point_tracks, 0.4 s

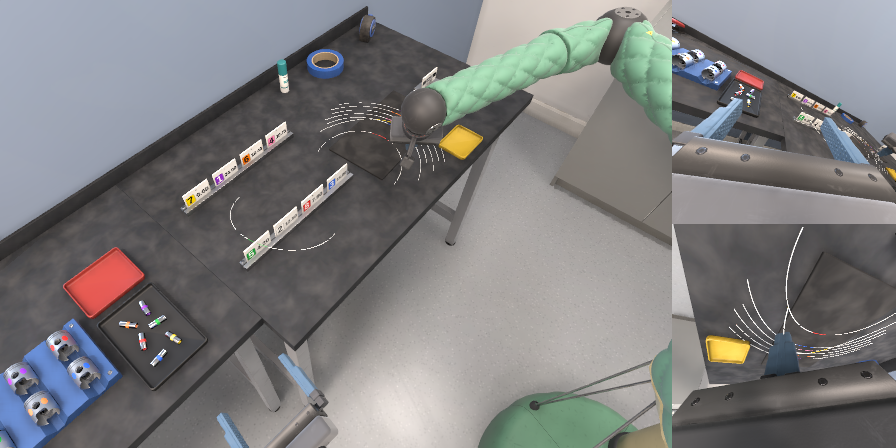R 182 -193 1062, 5 14 99, -100 -7 6, 0. L -116 246 640, -63 -59 50, 72 -68 11, 110. Camera 826, -1 -57 -82
0: (416.2, 126.4, 0.943)
1: (413.6, 144.2, 1.062)
2: (405.4, 143.7, 1.063)
10: (304.8, 461.1, 0.580)
11: (288.4, 358.9, 0.647)
12: (222.7, 423.0, 0.633)

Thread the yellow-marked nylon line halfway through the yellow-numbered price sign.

0: (398.4, 82.4, 0.898)
1: (396.0, 105.9, 1.017)
2: (387.4, 105.9, 1.017)
10: (304.8, 461.0, 0.580)
11: (288.4, 358.9, 0.647)
12: (222.7, 423.0, 0.633)
